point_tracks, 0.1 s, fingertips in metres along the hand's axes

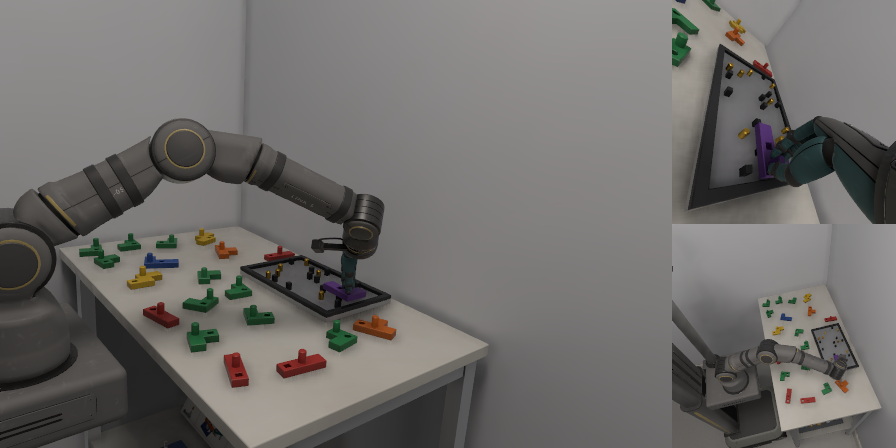R 25 123 1060, -6 93 37, 2 -37 93, 6, tips 13 29 104, 20 47 106, 5 49 105. Base. Camera 435, 7 -97 -25
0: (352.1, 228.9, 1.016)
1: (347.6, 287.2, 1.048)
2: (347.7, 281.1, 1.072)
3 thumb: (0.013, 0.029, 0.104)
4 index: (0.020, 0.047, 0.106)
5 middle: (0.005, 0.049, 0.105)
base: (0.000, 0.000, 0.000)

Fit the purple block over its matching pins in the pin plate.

0: (351.3, 233.1, 1.019)
1: (346.8, 290.4, 1.054)
2: (346.9, 285.6, 1.073)
3 thumb: (0.014, 0.034, 0.103)
4 index: (0.020, 0.044, 0.105)
5 middle: (0.005, 0.047, 0.104)
